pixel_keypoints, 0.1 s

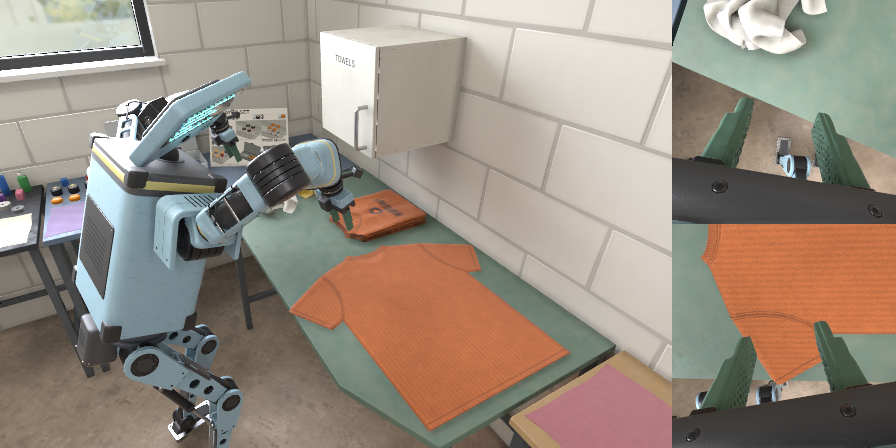R 19 -7 1252, 24 72 66, 65 39 -66, 50. L -392 -262 1672, 24 72 66, 64 39 -66, 50. Base. Camera 950, -1 -85 -52

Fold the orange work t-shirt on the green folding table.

R495448500 L386358500 B500468492
